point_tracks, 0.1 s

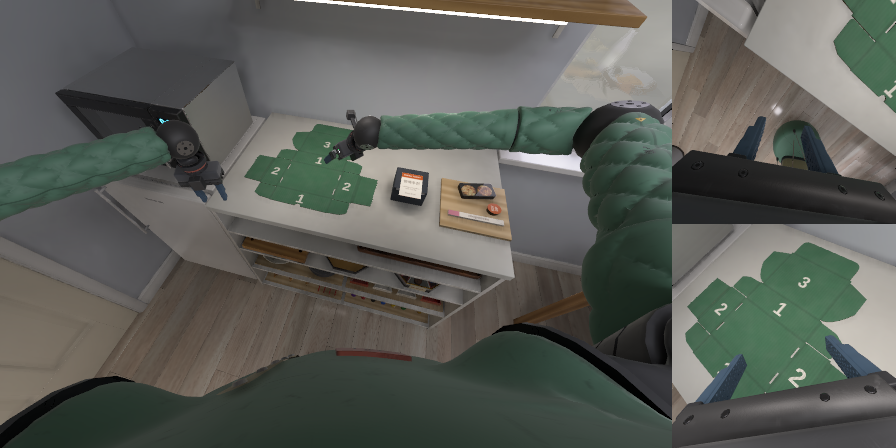R 18 -251 886, -35 1 94, 83 -47 32, 110. L -375 -84 764, 0 56 83, 99 -10 6, 50. Base. Head -7 55. Camera 740, 0 -56 -83
0: (354.5, 142.3, 0.774)
1: (324.9, 159.9, 0.866)
2: (354.7, 146.2, 0.907)
10: (194.9, 166.6, 0.665)
11: (224.8, 194.8, 0.766)
12: (201.5, 196.8, 0.762)
base: (0.000, 0.000, 0.000)
head: (-0.116, 0.968)

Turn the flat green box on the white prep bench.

0: (354.6, 147.5, 0.773)
1: (326.3, 165.5, 0.868)
2: (359.6, 159.7, 0.906)
10: (194.9, 166.6, 0.665)
11: (224.7, 194.8, 0.766)
12: (201.4, 196.8, 0.762)
